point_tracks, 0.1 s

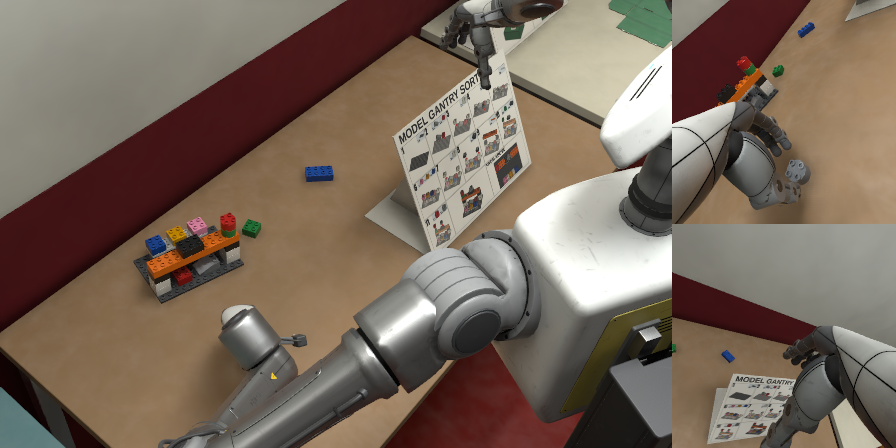R 223 -279 1368, -6 67 74, -37 -70 61, 104, tips 9 -10 133, 25 112 135, 7 113 135, -11 113 131. L -163 235 1475, -7 67 74, 25 73 -64, 44, tips 14 -21 134, 26 -81 135, 6 -81 135, -11 -44 71. Base. Camera 1306, 7 -67 -74
0: (477.9, -0.3, 1.280)
1: (481.5, 82.3, 1.331)
2: (447.8, 40.9, 1.406)
3: (0.009, -0.010, 0.133)
4: (0.025, 0.112, 0.135)
5: (0.007, 0.113, 0.135)
6: (-0.011, 0.113, 0.131)
10: (246.6, 311.1, 1.387)
11: (250.6, 363.7, 1.455)
12: (244.6, 335.3, 1.496)
13: (0.014, -0.021, 0.134)
14: (0.026, -0.081, 0.135)
15: (0.006, -0.081, 0.135)
16: (-0.011, -0.044, 0.071)
base: (0.000, 0.000, 0.000)

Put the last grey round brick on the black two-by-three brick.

0: (477.7, -0.2, 1.280)
1: (481.5, 82.3, 1.331)
2: (447.7, 41.0, 1.406)
10: (246.5, 318.1, 1.403)
11: (250.0, 367.9, 1.473)
12: (244.9, 343.5, 1.509)
13: (0.015, -0.026, 0.134)
14: (0.026, -0.077, 0.135)
15: (0.006, -0.076, 0.135)
